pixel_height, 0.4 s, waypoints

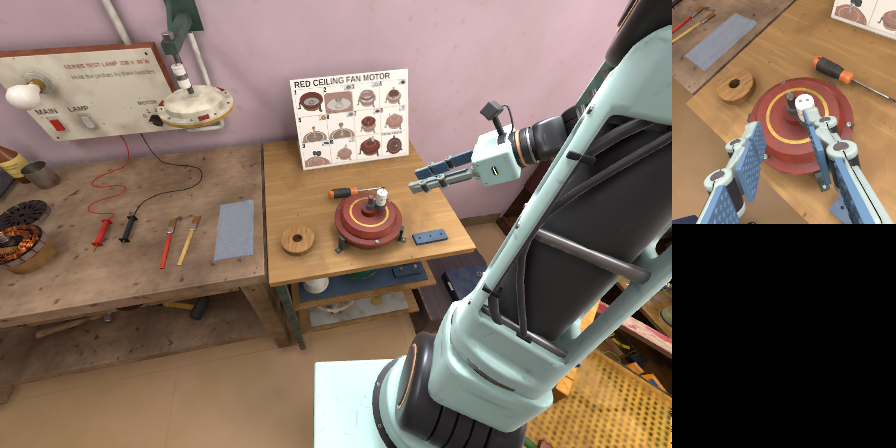R 193 408 454, -67 67 33, 45 1 89, 39. Base. Camera 668, 0 78 62, 100 0 0

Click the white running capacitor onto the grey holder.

done
